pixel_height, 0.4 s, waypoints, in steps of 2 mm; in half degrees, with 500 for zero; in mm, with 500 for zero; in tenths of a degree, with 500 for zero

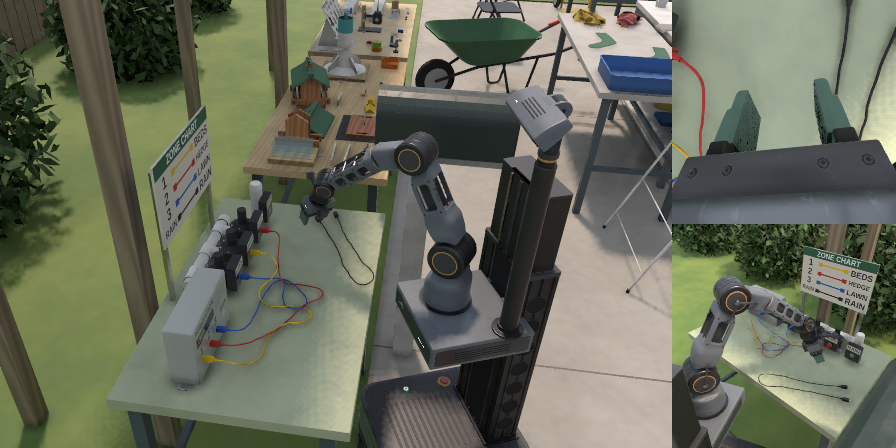R -60 1127 1712, -25 89 38, 85 1 53, 54. Base. Camera 2061, 1 56 83, 100 -2 0

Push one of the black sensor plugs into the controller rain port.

R324208448501514499500 B500500500
